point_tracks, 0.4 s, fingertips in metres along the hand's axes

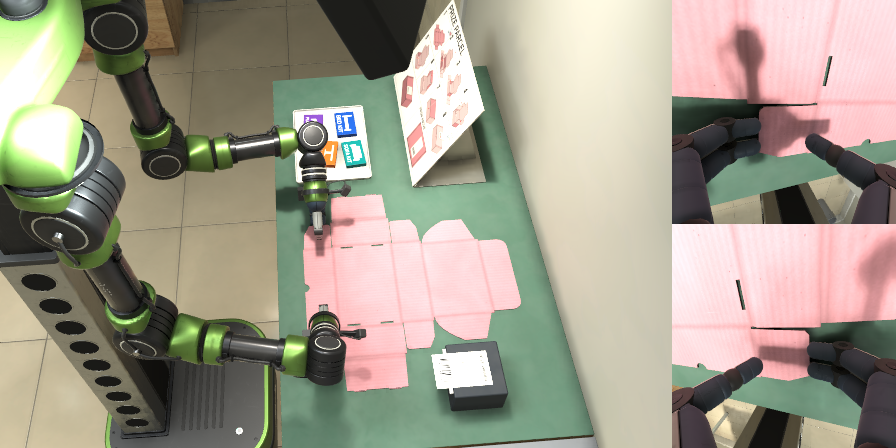R -22 263 1570, 1 33 94, 8 94 -33, 43, tips 0 -29 129, 12 30 131, -12 30 132. L -43 20 1750, 5 81 59, 6 59 -81, 43, tips 0 29 129, 12 -30 131, -12 -30 131. Base. Camera 1434, -3 -59 -80
0: (323.8, 331.7, 1.456)
1: (324.3, 327.7, 1.580)
2: (326.3, 355.7, 1.560)
3 thumb: (0.000, -0.029, 0.129)
4 index: (0.012, 0.030, 0.131)
5 middle: (-0.012, 0.030, 0.132)
10: (314.5, 190.6, 1.680)
11: (318.3, 238.6, 1.725)
12: (317.3, 223.5, 1.776)
13 thumb: (0.000, 0.029, 0.129)
14 index: (0.012, -0.030, 0.131)
15 middle: (-0.012, -0.030, 0.131)
base: (0.000, 0.000, 0.000)

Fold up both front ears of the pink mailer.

0: (317.1, 338.4, 1.441)
1: (317.5, 327.1, 1.563)
2: (319.1, 348.9, 1.555)
4 index: (0.012, 0.025, 0.130)
5 middle: (-0.012, 0.026, 0.130)
10: (307.5, 183.5, 1.684)
11: (311.5, 232.9, 1.715)
12: (311.1, 224.3, 1.758)
13 thumb: (0.000, 0.030, 0.129)
14 index: (0.012, -0.026, 0.131)
15 middle: (-0.012, -0.026, 0.130)
